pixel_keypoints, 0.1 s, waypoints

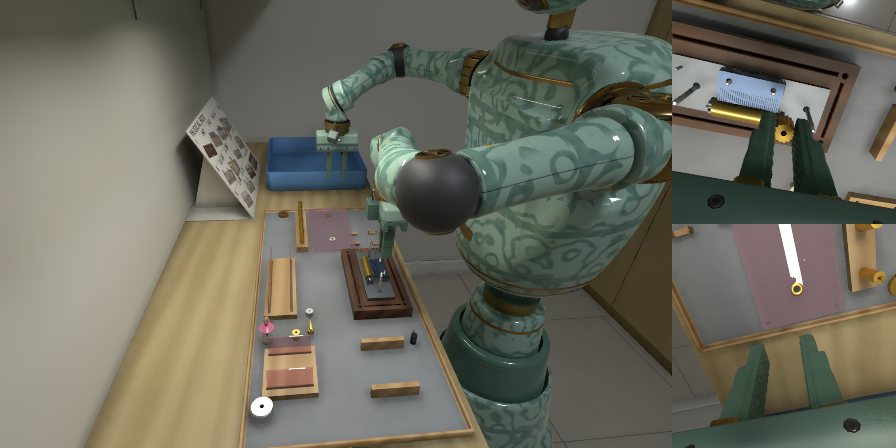R -1 -141 1123, -3 87 49, -99 2 -10, 27. L 102 52 820, -2 88 48, 11 48 -87, 15. Base. Camera 570, 3 -87 -49

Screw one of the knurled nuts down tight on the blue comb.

R500362499507424499491424499 L553471529550551533547541523 B499500500
